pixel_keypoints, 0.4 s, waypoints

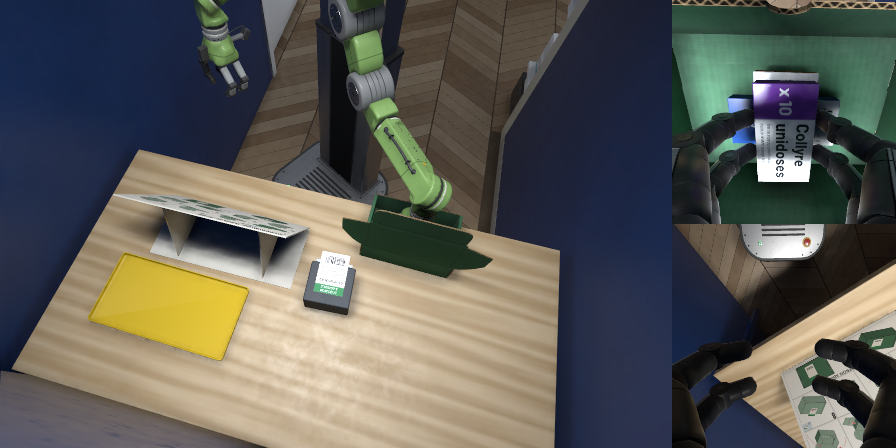R -291 -365 1090, -6 55 83, 69 62 -36, 50, tips 18 -33 132, 18 33 132, -18 33 132, -18 -33 132. L 209 38 1151, -2 43 90, 96 26 -10, 52, tips 19 34 146, 18 -34 146, -18 -33 146, -18 34 146. Base. Camera 1101, 2 -43 -90

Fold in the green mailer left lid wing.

R382233500382284501400305498t500499501i500499500m500501499r500500500 L581490500587524499558512501t500504500i500495500m500495500r500504500 B500500500
